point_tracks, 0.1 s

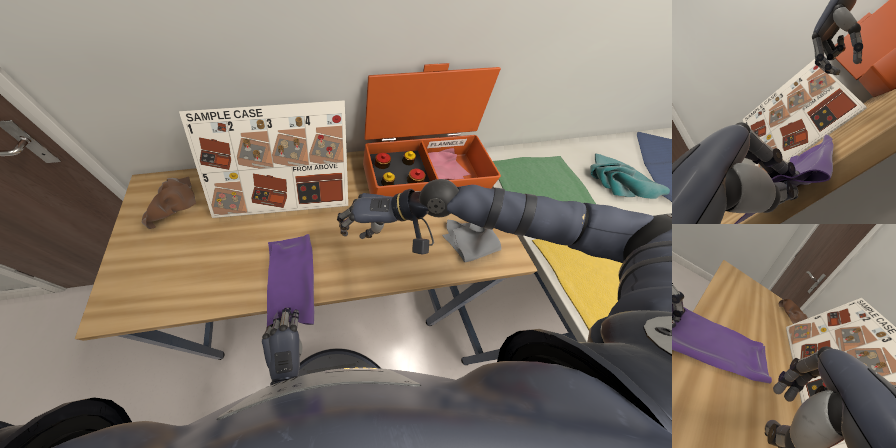R 47 20 650, -26 46 85, -94 -31 -12, 28, tips 15 25 124, 24 69 125, 6 69 125, -10 40 66, -22 39 59. L -107 224 637, -11 -34 93, 8 93 35, 0, tips 14 -40 126, 25 -51 126, 7 -53 127, -9 -41 57, -21 -41 52. Base. Head -8 58. Camera 1526, 0 -53 -85
0: (372.2, 206.3, 0.548)
1: (363.1, 234.2, 0.652)
2: (344.8, 228.2, 0.647)
3: (0.015, 0.025, 0.124)
4: (0.024, 0.069, 0.125)
5: (0.006, 0.069, 0.125)
6: (-0.010, 0.040, 0.066)
7: (-0.022, 0.039, 0.059)
10: (288.0, 355.5, 0.525)
11: (291.6, 318.7, 0.641)
12: (290.4, 312.0, 0.634)
13: (0.014, -0.040, 0.126)
14: (0.025, -0.051, 0.126)
15: (0.007, -0.053, 0.127)
16: (-0.009, -0.041, 0.057)
17: (-0.021, -0.041, 0.052)
base: (0.000, 0.000, 0.000)
head: (-0.139, 1.013)

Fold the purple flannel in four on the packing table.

0: (372.2, 206.5, 0.547)
1: (363.1, 234.4, 0.652)
2: (344.7, 228.3, 0.647)
7: (-0.021, 0.039, 0.058)
10: (286.4, 359.1, 0.503)
11: (290.9, 323.7, 0.620)
12: (289.7, 316.4, 0.615)
13: (0.021, -0.087, 0.098)
14: (0.016, -0.028, 0.114)
15: (0.004, -0.030, 0.112)
16: (-0.010, -0.042, 0.057)
17: (-0.021, -0.041, 0.051)
